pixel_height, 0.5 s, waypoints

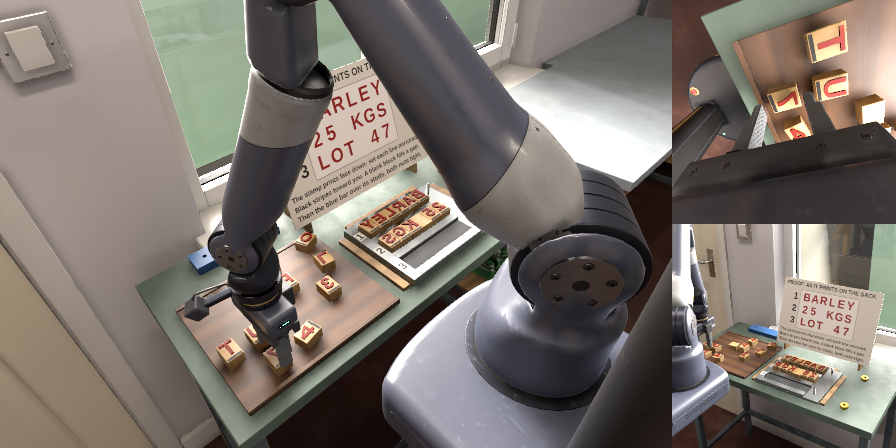R -142 564 408, 0 100 0, -65 0 76, 49. Base. Camera 621, -5 63 78, 100 8 0

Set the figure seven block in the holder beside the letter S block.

R276354031499499500500 B500500500
